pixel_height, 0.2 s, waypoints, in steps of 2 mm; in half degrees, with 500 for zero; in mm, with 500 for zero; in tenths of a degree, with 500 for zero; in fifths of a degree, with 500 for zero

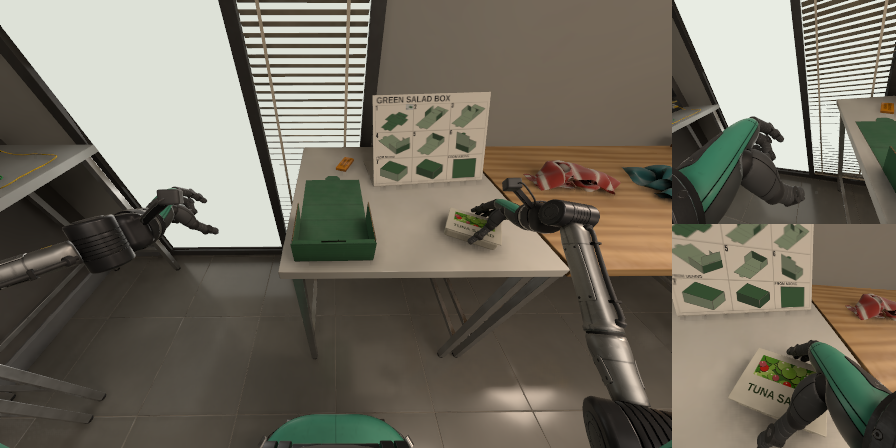R 387 440 451, -41 88 23, 48 -1 88, 96, tips 15 -21 118, 21 114 121, 4 115 120, -13 116 117, -28 113 96. L -300 346 390, 30 80 51, 49 33 -81, 51, tips 15 -1 124, 15 -92 126, 6 -44 74, -10 -41 66, -22 -39 60. Base. Head 0 39. Camera 1337, 0 70 72, 100 0 0

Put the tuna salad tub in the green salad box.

R471226444500500500499t499493495i500509493m500507495r500506495l500506495 L206213496t500500500i500500500m500500500r500500500l500500500 B500500500
